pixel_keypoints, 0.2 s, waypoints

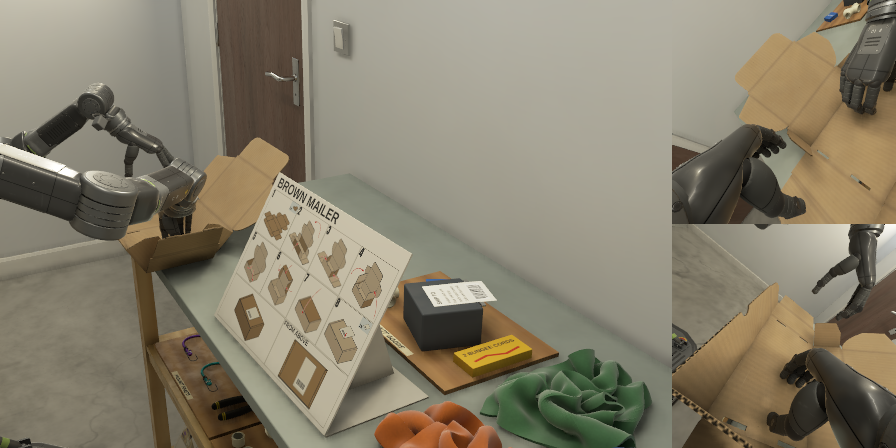R -362 54 1753, 1 92 40, -41 -36 84, 50, tips 15 14 124, 21 79 125, 4 79 125, -12 80 121, -27 82 110. L -452 -107 1909, 1 92 38, -99 6 -12, 76, tips 15 -2 125, 21 -93 126, 4 -92 125, -13 -93 122, -28 -94 107. Base. Camera 1571, -1 -92 -39

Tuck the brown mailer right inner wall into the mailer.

R333469501340550506335535498t496506500i500501500m500500500r500500500l500500500 L312355495291430490340424497t500518496i500485496m500482498r500484497l501489494 B500500500
